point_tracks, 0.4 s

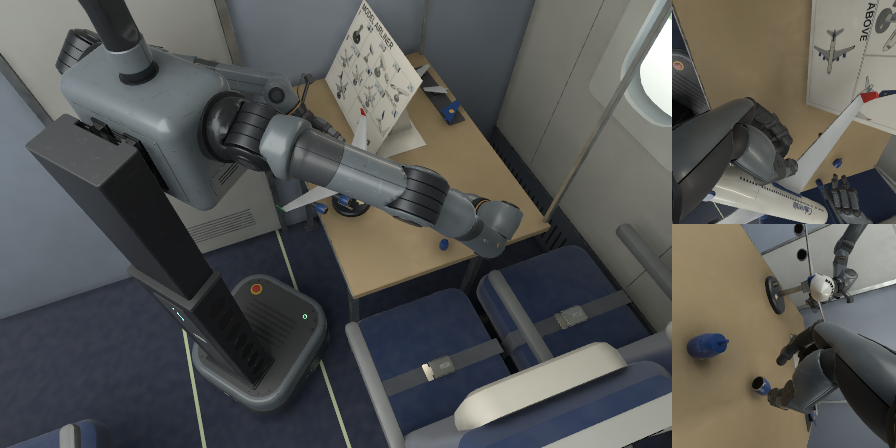R 302 -44 1239, 15 -3 99, -91 -40 12, 21, tips 17 21 124, 26 72 125, 6 44 75, -13 40 66. L 12 -226 1298, 84 51 -20, 2 -40 -92, 20, tips 17 -29 124, 25 -65 125, 6 -64 125, -13 -40 66. Base. Camera 1939, -6 -55 -84
0: (451.9, 206.5, 1.121)
1: (454.3, 209.8, 1.237)
2: (440.2, 203.8, 1.242)
3: (0.017, 0.021, 0.124)
4: (0.026, 0.072, 0.125)
5: (0.006, 0.044, 0.075)
6: (-0.013, 0.040, 0.066)
10: (304.4, 122.8, 1.322)
11: (339.6, 138.7, 1.280)
12: (339.2, 146.6, 1.316)
13: (0.017, -0.029, 0.124)
14: (0.025, -0.065, 0.125)
15: (0.006, -0.064, 0.125)
16: (-0.013, -0.040, 0.066)
base: (0.000, 0.000, 0.000)

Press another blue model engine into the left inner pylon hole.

0: (451.9, 207.0, 1.124)
1: (454.4, 210.0, 1.240)
2: (440.4, 204.2, 1.245)
4: (0.025, 0.071, 0.125)
10: (304.4, 123.1, 1.323)
11: (339.7, 139.0, 1.281)
12: (339.3, 146.7, 1.317)
16: (-0.013, -0.040, 0.067)
